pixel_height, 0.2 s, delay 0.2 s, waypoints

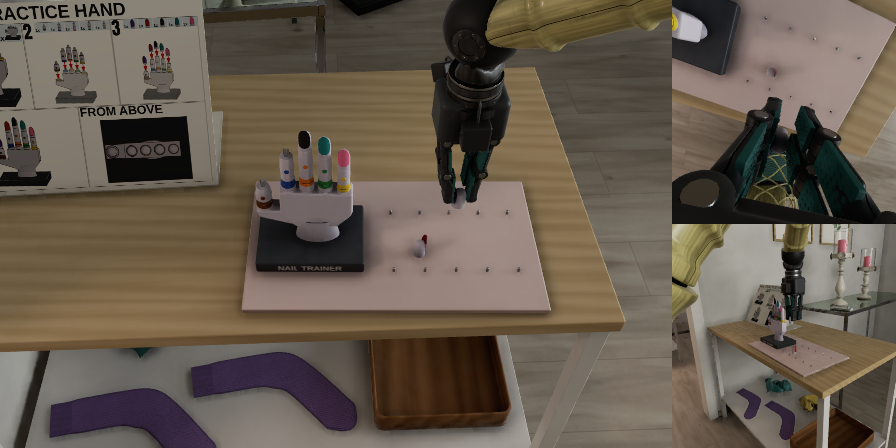R 155 675 682, 0 100 1, 100 0 6, 17. Camera 869, 0 74 67, 100 1 0

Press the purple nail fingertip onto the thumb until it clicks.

R392137252500445500483
